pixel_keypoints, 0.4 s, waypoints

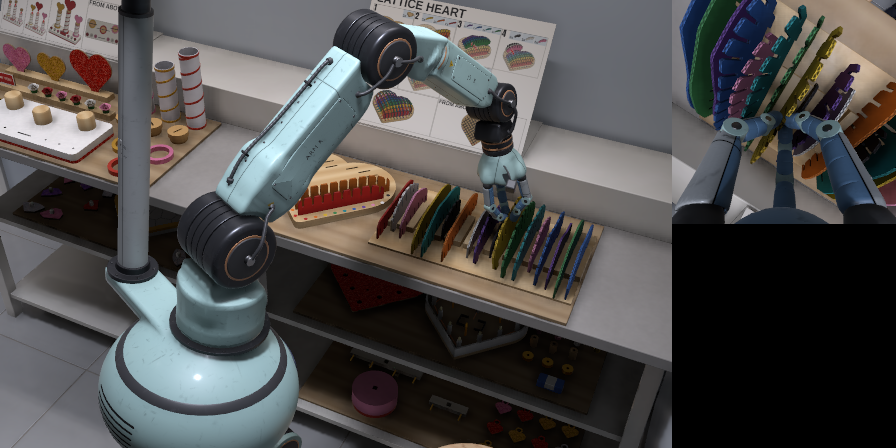R 346 -19 1706, 23 83 50, -87 -6 49, 1, tips 0 -10 146, 6 5 146, -6 5 145. Base. Camera 1906, 0 -79 -61

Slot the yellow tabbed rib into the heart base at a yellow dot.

R656352477667435478659434476t500511495i488491493m510493494 B500500500
